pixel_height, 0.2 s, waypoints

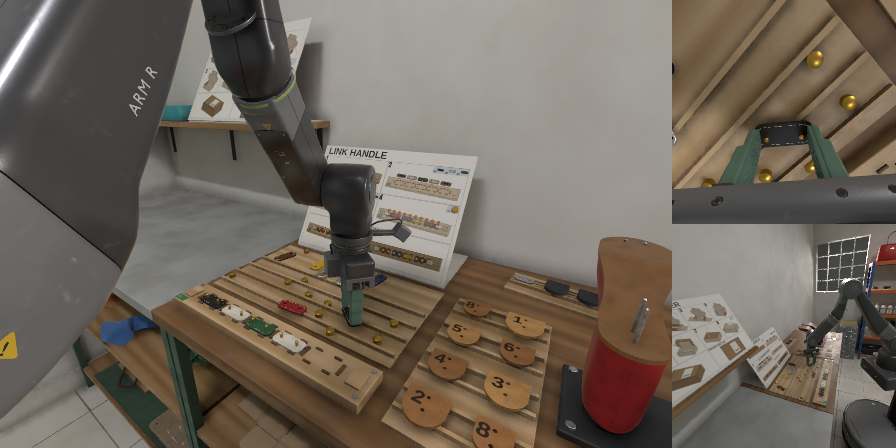R 23 349 500, 0 100 0, 23 0 -97, 46. Base. Camera 381, 0 35 94, 100 1 0

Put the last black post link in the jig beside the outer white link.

R350308031500500500484 B500500500
